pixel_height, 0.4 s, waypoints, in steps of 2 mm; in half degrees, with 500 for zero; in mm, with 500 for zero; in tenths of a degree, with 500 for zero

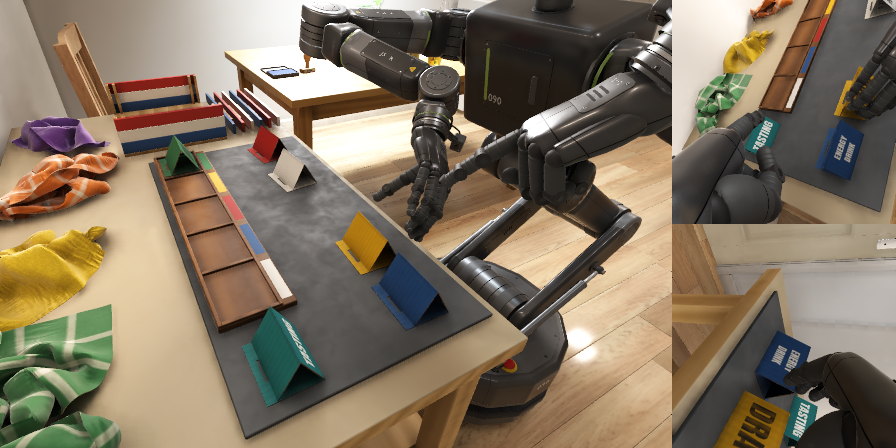R 109 352 528, -65 69 -30, 43 2 -90, 96, tips 15 -11 123, 21 104 125, 4 105 125, -13 105 122, -27 100 104. L 216 214 332, 8 100 -2, 98 -9 -20, 0, tips 26 -83 87, 27 -144 97, 5 -40 64, -10 -38 58, -21 -38 54. Base. Camera 1162, 1 58 81, 100 -2 0

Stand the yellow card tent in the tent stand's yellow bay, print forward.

R375234388t500499500i500502500m500500500r500502500l499503498 L543209474t500500500i500500500m500500500r500501501l500500500 B500500500
